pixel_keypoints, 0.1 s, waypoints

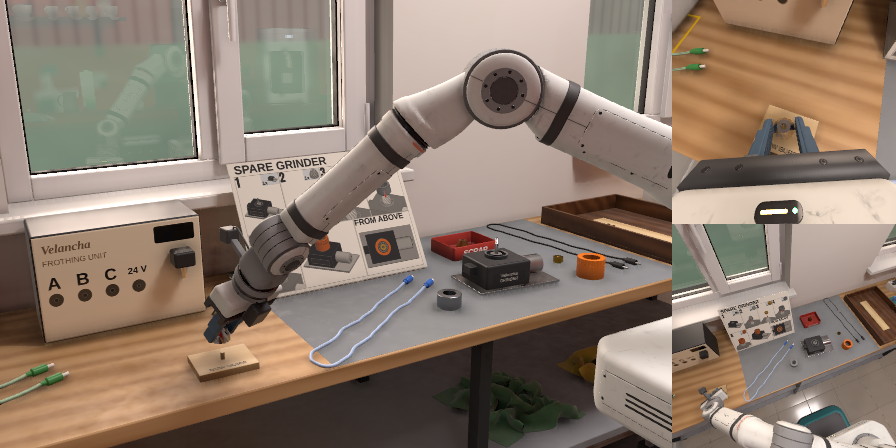R -189 173 1103, -48 64 60, 63 -21 74, 31. Base. Camera 525, -2 -96 -27

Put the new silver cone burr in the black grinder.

R413586498375657502393645495 B500500500
